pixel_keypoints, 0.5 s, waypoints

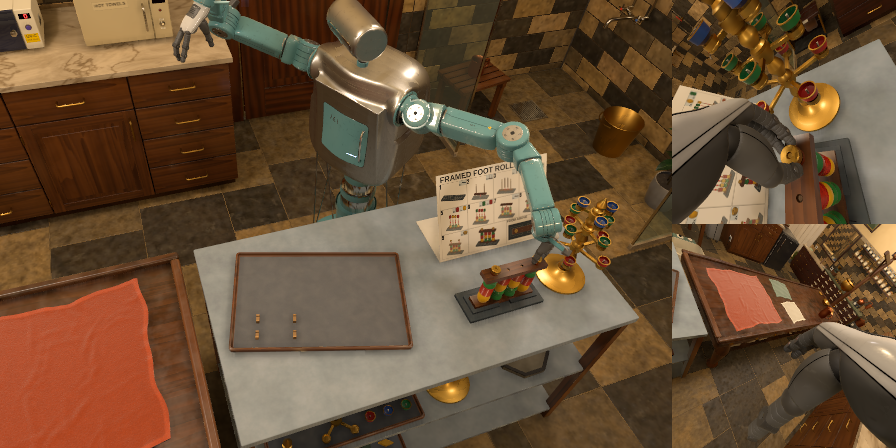R -427 -531 1721, -7 66 75, -64 54 -54, 96, tips 15 -12 123, 21 106 124, 4 106 125. L 607 99 1687, -16 73 66, -63 44 -64, 22, tips 15 -27 124, 24 -64 126, 6 -64 125. Base. Camera 2281, 7 -66 -75

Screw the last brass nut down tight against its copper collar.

R356186501375230501346251501 L720512493696547507704551491t500493499i499504499m500503499 B501500500
